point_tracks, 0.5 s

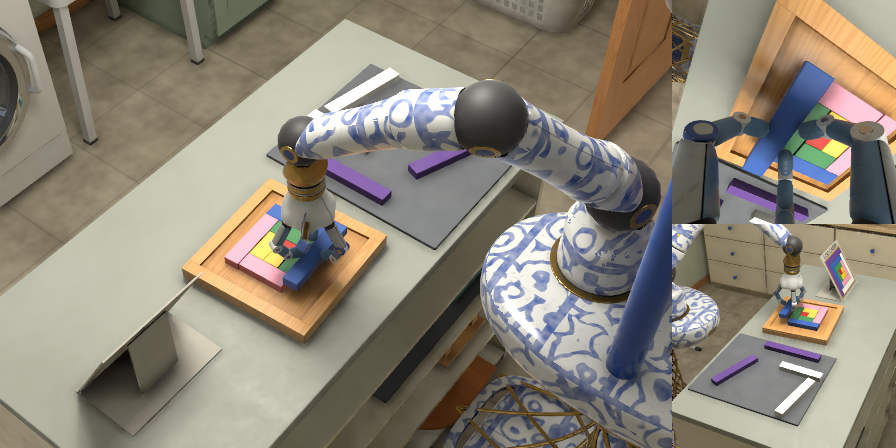R -39 45 1624, 4 67 74, -83 -39 40, 35, tips 0 -27 133, 21 14 132, -21 14 131. Base. Camera 1315, -1 -66 -75
0: (307.0, 200.6, 1.535)
1: (325.0, 256.4, 1.613)
2: (298.1, 243.2, 1.635)
3: (0.000, -0.027, 0.133)
4: (0.021, 0.014, 0.132)
5: (-0.021, 0.014, 0.131)
base: (0.000, 0.000, 0.000)

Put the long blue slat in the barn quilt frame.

0: (307.6, 203.9, 1.544)
1: (324.7, 259.3, 1.622)
2: (299.2, 247.1, 1.642)
3: (0.000, -0.024, 0.131)
4: (0.021, 0.012, 0.132)
5: (-0.022, 0.012, 0.131)
